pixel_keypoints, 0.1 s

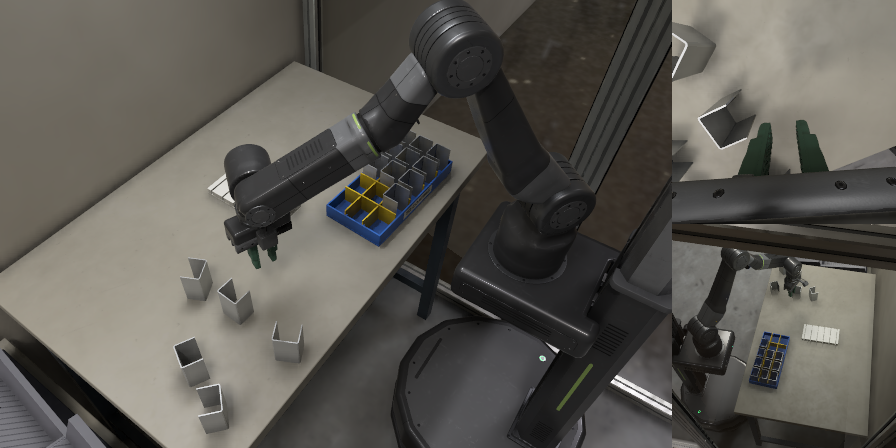R -139 65 1061, 0 66 75, 85 -40 35, 24. Base. Camera 960, 0 -66 -75

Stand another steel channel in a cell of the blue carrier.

R394513479393584477411565482 B500500500
